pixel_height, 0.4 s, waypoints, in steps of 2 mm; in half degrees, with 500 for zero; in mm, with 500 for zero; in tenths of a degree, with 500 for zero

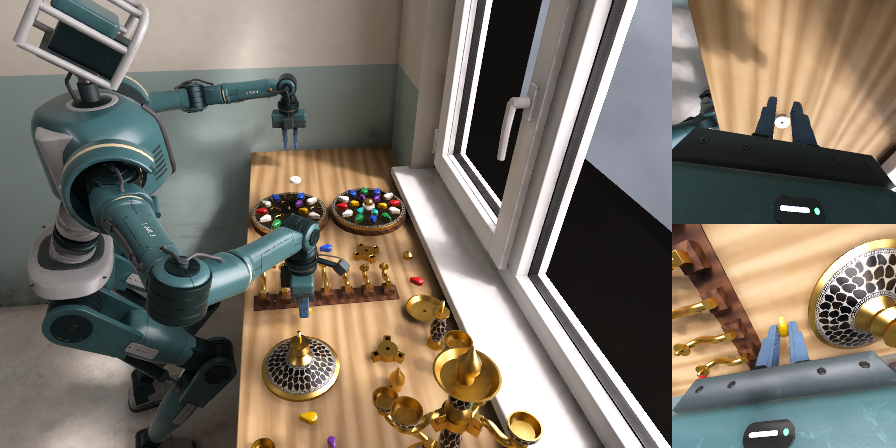R -67 763 760, 0 100 0, 5 0 -100, 14. L -151 723 1499, 1 100 0, 100 -1 1, 21. Base. Camera 1505, 0 57 82, 100 0 0

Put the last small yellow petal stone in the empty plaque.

R296272383500500500494 L290144391 B500500500
